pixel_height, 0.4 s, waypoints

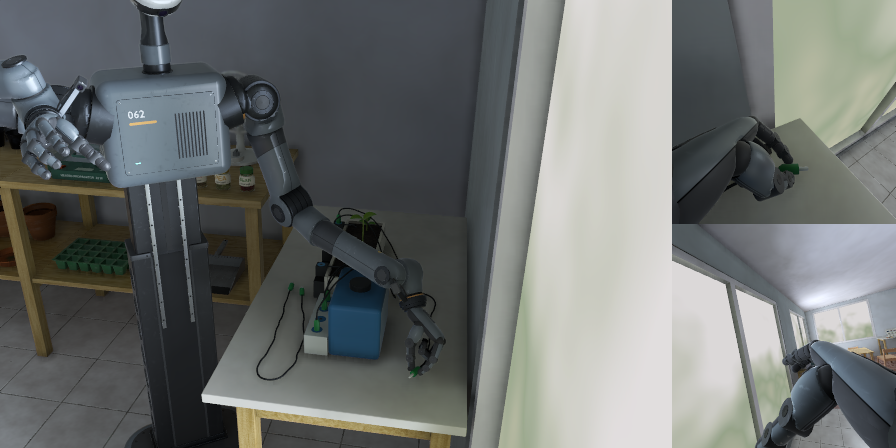R -406 361 992, 76 47 -45, -24 -44 -87, 96, tips 17 -13 122, 29 106 123, 6 107 125, -18 107 121. L 194 944 1222, -35 81 -47, -91 -17 38, 0, tips 15 -36 123, 25 -59 124, 6 -44 65, -13 -42 57. Base. Camera 997, 0 43 90, 100 -1 0

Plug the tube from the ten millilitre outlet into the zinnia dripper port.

R080159636 L420357084519506496500t505483494i499517493m500500499r500499499 B500500500
